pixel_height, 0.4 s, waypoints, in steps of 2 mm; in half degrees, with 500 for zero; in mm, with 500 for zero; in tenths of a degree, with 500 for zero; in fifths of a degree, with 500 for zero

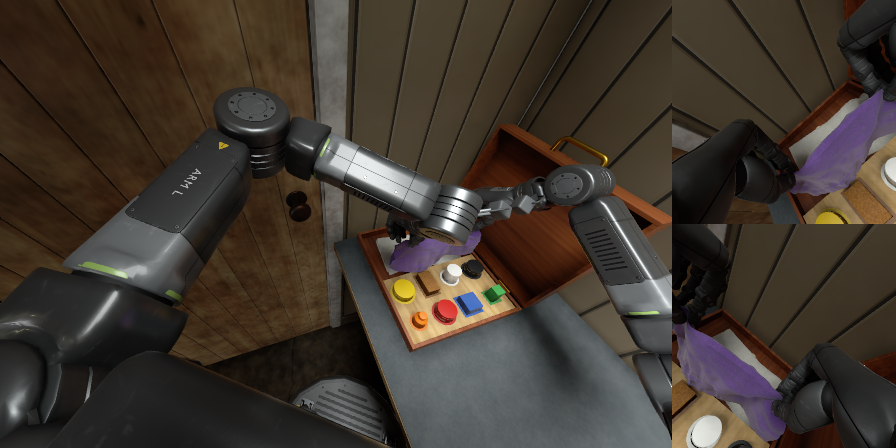R 327 452 390, -9 100 -4, -47 0 88, 0, tips 14 35 124, 18 49 125, 4 46 125, -13 47 122, -28 48 109. L 174 447 341, 5 100 0, 13 -1 -99, 5, tips 14 -38 125, 21 -51 126, 4 -65 124, -12 -52 122, -28 -54 109. Base. Head 18 48. Camera 1430, 0 75 66, 100 1 0

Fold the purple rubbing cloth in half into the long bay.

R466224488500499500500t504522492i502486494m500496497r500500500l500500500 L410239491500499500496t504476490i499516494m500500500r500499500l500499500 B500500501
